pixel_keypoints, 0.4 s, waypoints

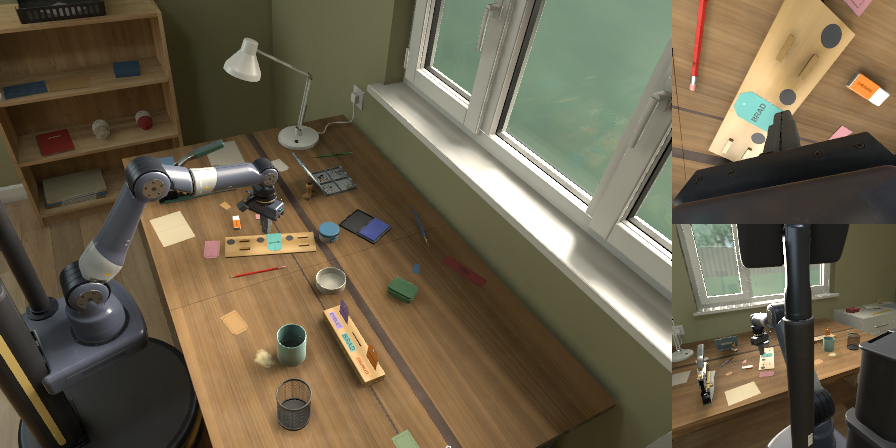R -226 17 1675, -6 76 65, -86 -37 35, 0. Base. Camera 1929, 5 -75 -66

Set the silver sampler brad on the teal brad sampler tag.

R433461504435505505432504502 B500500500
